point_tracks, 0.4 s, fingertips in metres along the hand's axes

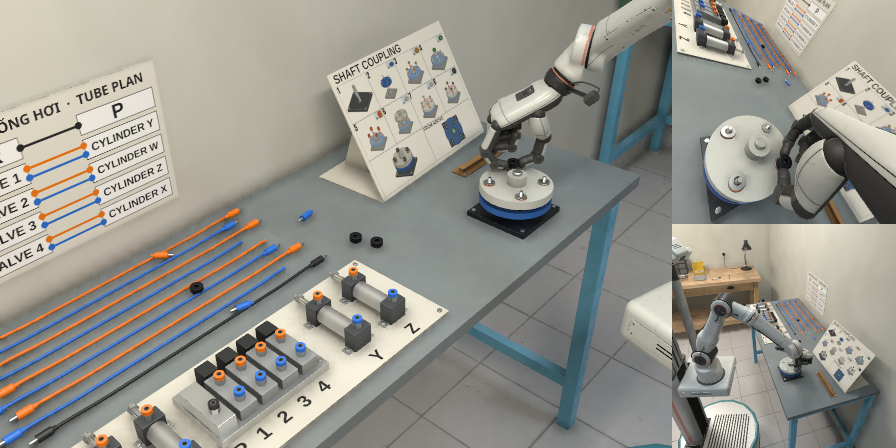R 376 -120 1585, 4 83 56, -100 -1 8, 8, tips 20 44 155, 30 84 156, 9 63 99, -14 59 88, -31 59 79. Base. Camera 880, -4 -83 -56
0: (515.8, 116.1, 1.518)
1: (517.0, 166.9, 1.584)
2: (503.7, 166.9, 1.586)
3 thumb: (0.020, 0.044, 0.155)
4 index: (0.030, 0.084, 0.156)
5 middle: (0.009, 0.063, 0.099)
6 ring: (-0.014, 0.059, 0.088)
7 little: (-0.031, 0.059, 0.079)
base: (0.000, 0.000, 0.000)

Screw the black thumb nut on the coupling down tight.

0: (516.0, 116.2, 1.517)
1: (517.5, 167.1, 1.583)
2: (503.5, 167.1, 1.585)
3 thumb: (0.027, 0.041, 0.155)
4 index: (0.026, 0.087, 0.156)
6 ring: (-0.014, 0.059, 0.087)
7 little: (-0.030, 0.059, 0.078)
